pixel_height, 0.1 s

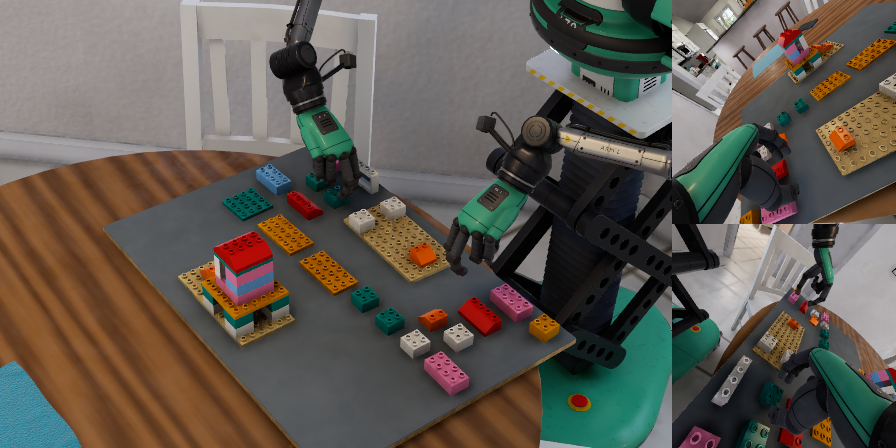R 10 1106 1523, 0 100 0, 58 0 -81, 40, tips 15 19 124, 24 75 125, 7 75 125, -10 40 66, -21 39 60. L 220 1083 1293, -1 100 0, 80 1 61, 40, tips 15 -19 124, 24 -74 126, 6 -74 125, -10 -40 66, -21 -40 59. Base. Camera 1162, 1 62 79, 100 -1 0

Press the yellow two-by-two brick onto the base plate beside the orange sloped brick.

R335181056500500500499t499500500m500500500r500500500l500501500 L507281070501497499499t500501500i500500500m500500500r500500500l500501501 B500500500
